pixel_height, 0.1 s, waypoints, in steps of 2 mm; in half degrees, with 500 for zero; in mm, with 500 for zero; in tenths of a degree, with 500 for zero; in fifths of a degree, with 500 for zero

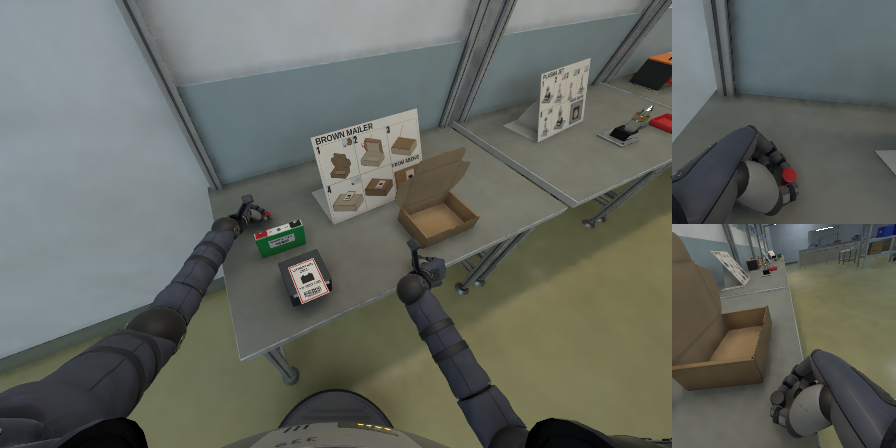R 263 665 410, -9 71 70, 99 0 12, 6, tips 15 31 124, 16 61 125, 6 44 71, -10 40 64, -21 39 57. L -253 668 604, 56 71 43, 60 0 -80, 7, tips 16 -29 124, 16 -59 125, 6 -44 72, -10 -40 64, -21 -39 57. Base. Head 0 50. Camera 1502, 0 77 64, 100 0 0

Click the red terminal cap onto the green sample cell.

R419254431500501500494t501506499i500494498m500500498r500500498l501500498 L265211425500501499493t500491498i502509498m500500498r500500498l501499498 B500500500 E497499
